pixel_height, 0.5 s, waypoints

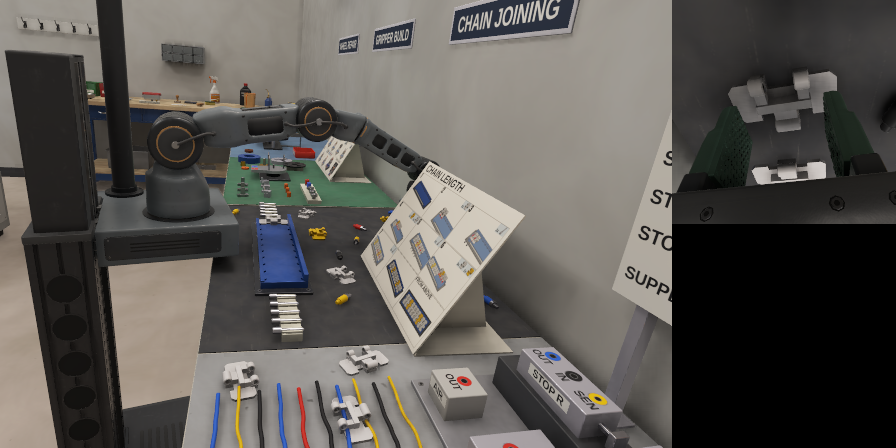R 257 419 1146, 0 100 0, -95 0 -30, 56. Base. Camera 456, 3 33 94, 100 -8 0

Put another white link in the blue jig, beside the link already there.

R412242017500500500455 B500500500
